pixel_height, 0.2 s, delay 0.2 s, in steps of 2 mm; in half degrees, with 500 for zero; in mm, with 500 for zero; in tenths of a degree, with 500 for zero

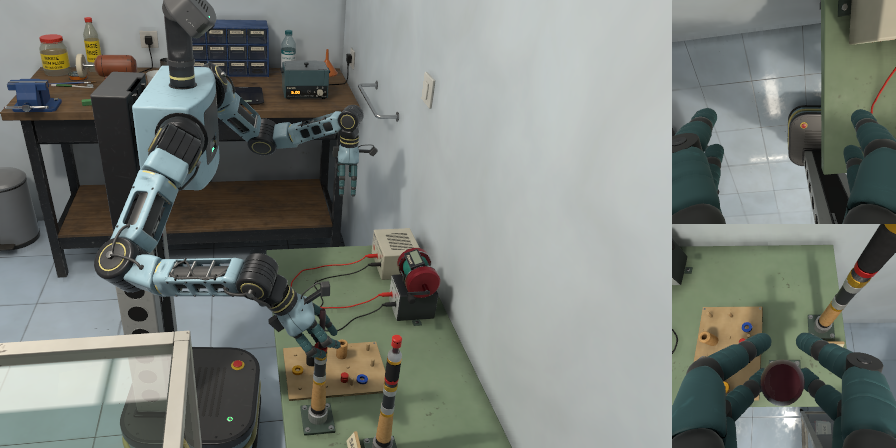R 22 836 913, 61 78 10, 16 0 -99, 21, tips 19 -18 131, 19 18 131, -19 19 131, -19 -19 131. L 78 880 1713, 0 100 0, 4 0 -100, 112, tips 19 66 131, 19 -66 131, -19 -66 131, -19 66 131. Base. Camera 1810, 3 52 85, 100 -5 0

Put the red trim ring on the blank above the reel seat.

R322341486500501501518t500491500i500509500m500508500r500492499 L345181465 B500500500
